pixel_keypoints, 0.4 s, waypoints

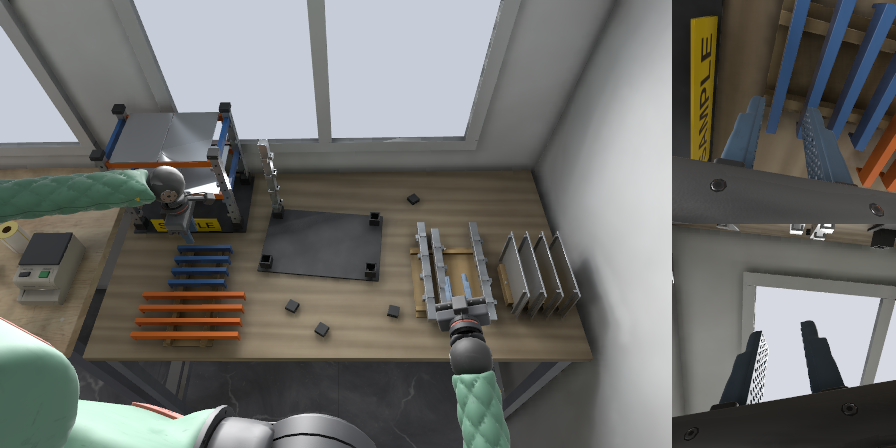R 290 138 1067, 5 -68 73, -94 21 27, 29. L -403 28 1230, 3 59 81, -1 81 -59, 32. Base. Camera 1107, -3 -59 -81

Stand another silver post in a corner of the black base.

R626688499624636522604637511 L342473500353525500357502500 B500500500
